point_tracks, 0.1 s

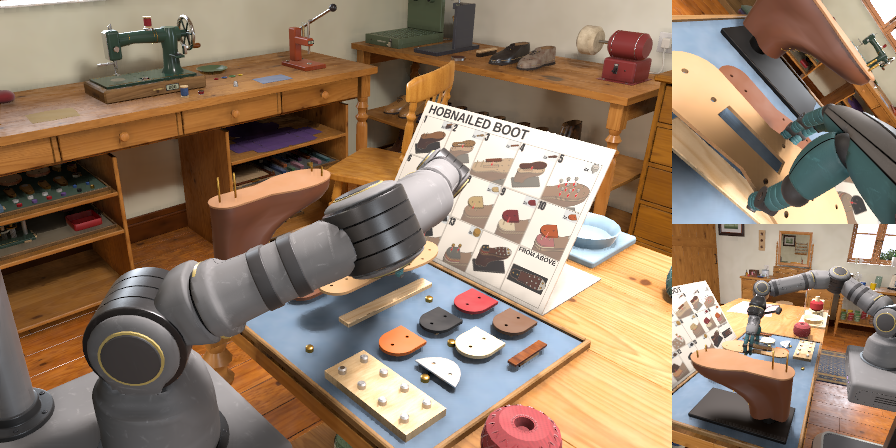R 81 65 1078, 1 90 44, -65 -33 69, 64, tips 13 1 105, 17 76 105, 3 80 105. Base. Camera 609, -1 -90 -43
0: (383.9, 196.9, 1.025)
1: (399.9, 270.6, 1.049)
2: (365.5, 252.4, 1.107)
3: (0.013, 0.001, 0.105)
4: (0.017, 0.076, 0.105)
5: (0.003, 0.080, 0.105)
base: (0.000, 0.000, 0.000)

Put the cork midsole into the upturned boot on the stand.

0: (362.8, 154.4, 1.019)
1: (376.1, 228.1, 1.047)
2: (348.5, 214.7, 1.095)
3: (0.013, 0.015, 0.105)
4: (0.017, 0.067, 0.105)
5: (0.003, 0.075, 0.105)
